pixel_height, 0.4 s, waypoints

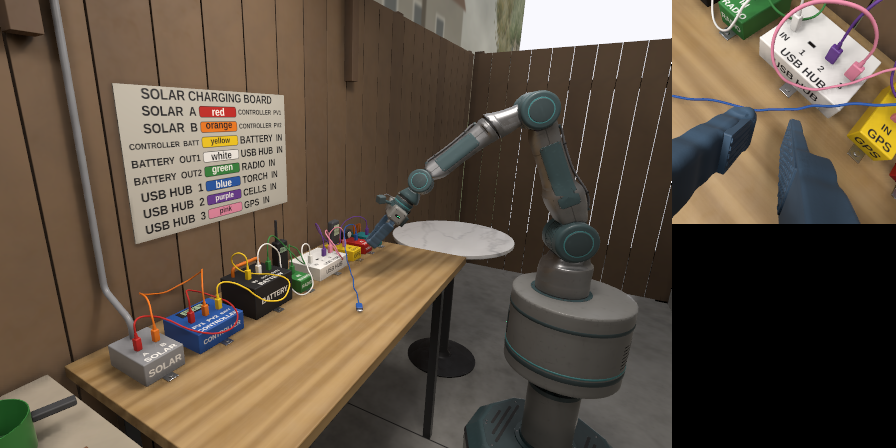R 116 394 1200, -61 79 1, 4 2 100, 26. Base. Camera 513, 0 27 96, 100 0 0

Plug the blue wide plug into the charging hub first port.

R372248119501462463500 B500500500
